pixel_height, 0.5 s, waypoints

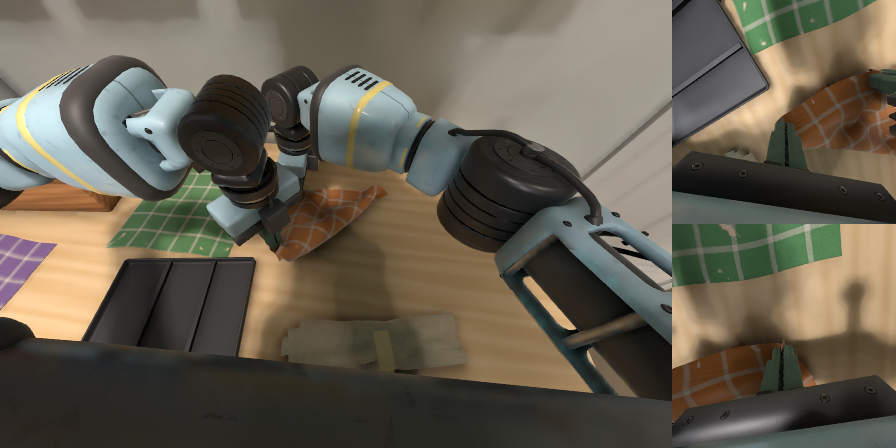R -86 395 368, -10 100 0, 6 0 100, 3. L -105 343 209, -1 100 1, 67 0 74, 2. Base. Head 5 55. Camera 429, 0 82 57, 100 0 0

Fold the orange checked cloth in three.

R304178071502516502502 L269226116504509502498 B500500500
